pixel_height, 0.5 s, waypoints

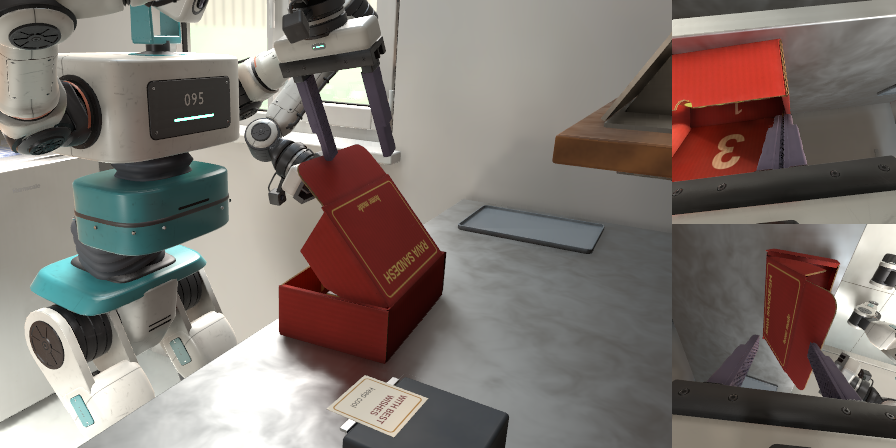R 34 147 805, 30 93 23, -88 17 45, 77. L 83 300 932, 79 46 -40, 45 1 90, 2. Base. Camera 404, 1 30 95, 100 -3 0

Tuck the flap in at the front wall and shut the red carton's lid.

R343172219507499513501 L381226102500500501502 B500500500
